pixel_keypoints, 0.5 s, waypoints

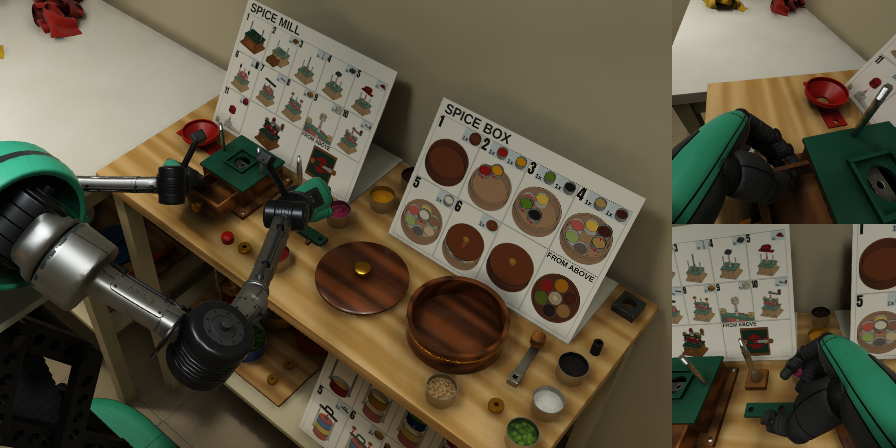R -79 -51 1574, -39 10 92, 82 -41 39, 24, tips 15 20 125, 15 74 125, 7 43 74, -10 40 66, -21 39 60. L -289 -89 1726, 44 20 87, 77 42 -49, 0, tips 15 -39 124, 24 -53 125, 5 -53 126, -10 -43 56, -22 -42 51. Base. Camera 1231, 0 -69 -72

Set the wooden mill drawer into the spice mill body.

R481446500448467499469451501t500500500i500500500m500500500r500500500l500500499 L329413501368438501361432501t504470485i497513494m500517491r500501500l500500500 B500500500
